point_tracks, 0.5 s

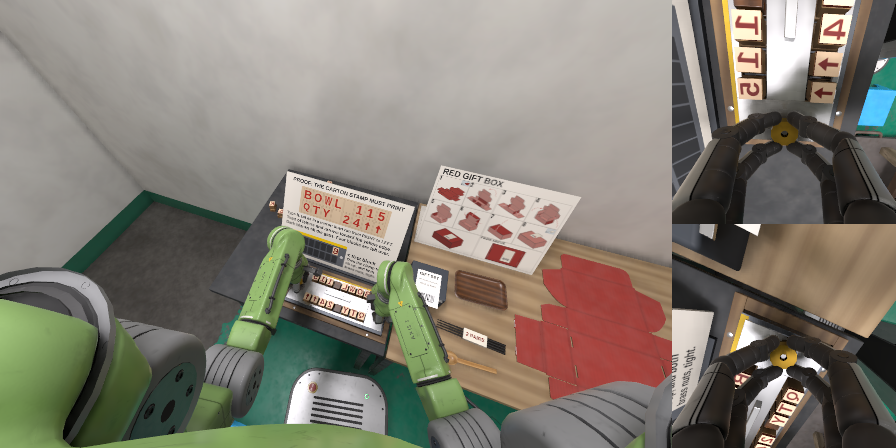R 137 270 796, 0 57 82, 9 82 -57, 7, tips 19 -12 146, 18 11 145, -18 10 145, -18 -9 145. L -127 192 852, 0 57 82, -31 78 -54, 5, tips 19 10 146, 18 -11 146, -18 -9 145, -18 11 146. Base. Head 8 55. Camera 1675, 0 -57 -82
0: (385.1, 296.4, 0.697)
1: (377.9, 304.9, 0.804)
2: (379.5, 313.6, 0.788)
3: (0.019, -0.012, 0.146)
4: (0.018, 0.011, 0.145)
5: (-0.018, 0.010, 0.145)
6: (-0.018, -0.009, 0.145)
10: (292.3, 264.7, 0.753)
11: (295.7, 283.7, 0.845)
12: (298.7, 277.0, 0.859)
13: (0.019, 0.010, 0.146)
14: (0.018, -0.011, 0.146)
15: (-0.018, -0.009, 0.145)
16: (-0.018, 0.011, 0.146)
base: (0.000, 0.000, 0.000)
head: (0.140, 0.959)

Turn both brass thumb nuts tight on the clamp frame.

0: (385.6, 296.3, 0.698)
1: (382.8, 307.0, 0.800)
2: (375.5, 311.3, 0.792)
3: (0.018, -0.012, 0.146)
4: (0.018, 0.012, 0.146)
5: (-0.018, 0.011, 0.146)
6: (-0.018, -0.011, 0.146)
10: (292.1, 264.5, 0.754)
11: (292.9, 280.7, 0.852)
12: (301.3, 279.9, 0.853)
13: (0.018, 0.012, 0.146)
15: (-0.018, -0.011, 0.146)
